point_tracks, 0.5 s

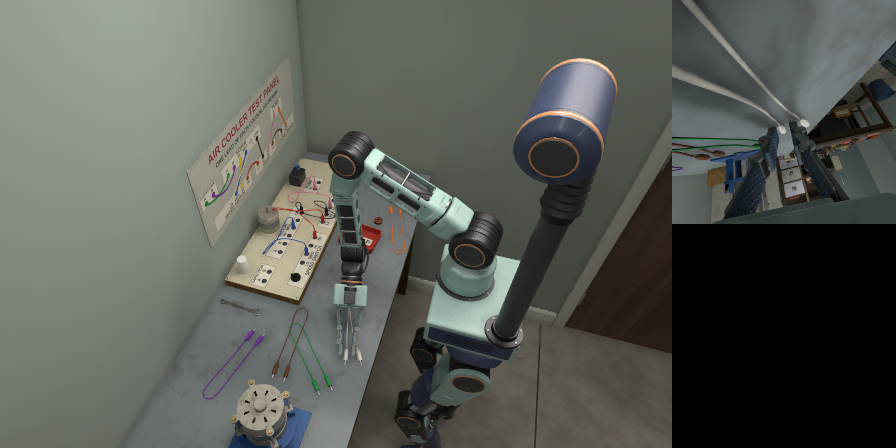R 33 358 1351, -7 99 -11, 99 6 -9, 22. Base. Camera 1245, -2 -69 -72
0: (349.0, 305.0, 1.364)
1: (339.1, 346.5, 1.353)
2: (353.6, 347.7, 1.349)
base: (0.000, 0.000, 0.000)

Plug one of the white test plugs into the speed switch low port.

0: (348.9, 305.2, 1.365)
1: (342.7, 346.9, 1.353)
2: (349.6, 347.5, 1.351)
